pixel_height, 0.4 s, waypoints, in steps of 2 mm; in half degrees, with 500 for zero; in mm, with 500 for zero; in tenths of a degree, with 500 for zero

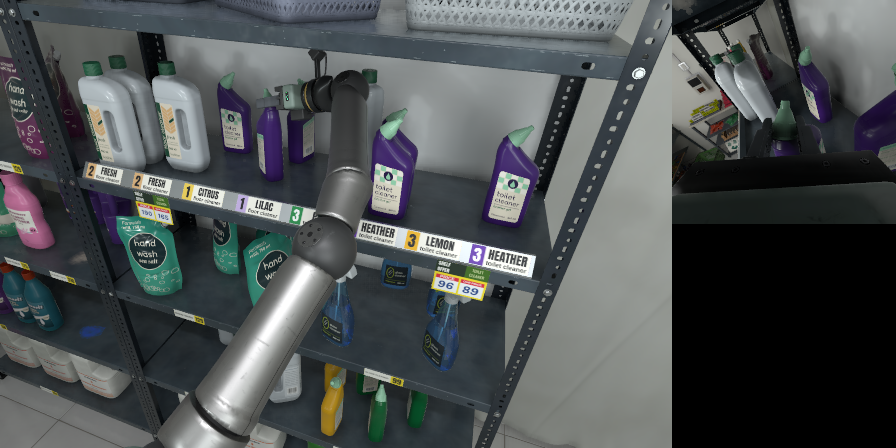R -148 288 946, -82 29 49, 56 27 78, 29. Base. Camera 1240, 2 54 84, 100 -3 0

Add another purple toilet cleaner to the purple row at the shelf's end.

R266098482500500500471 B500500500
